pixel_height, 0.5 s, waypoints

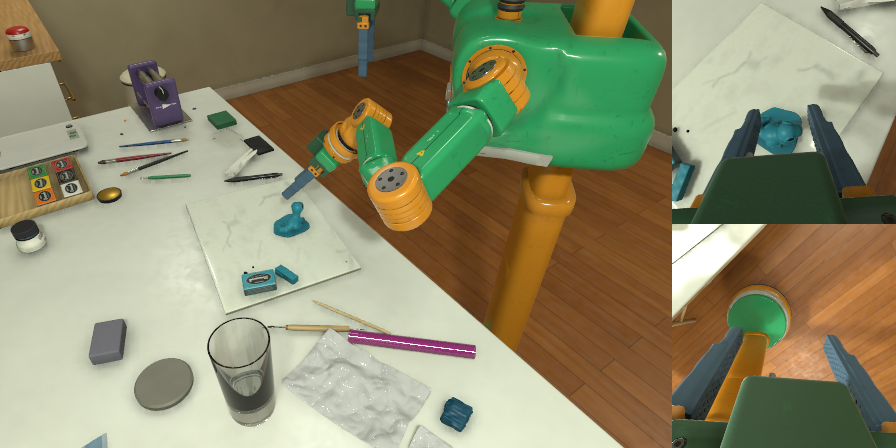R 61 372 1013, 0 100 0, 20 0 98, 80. L -86 528 778, -62 75 25, 38 0 92, 45. Camera 630, -1 63 78, 100 1 0

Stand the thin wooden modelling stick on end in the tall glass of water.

R365062258 L301214097474504446483
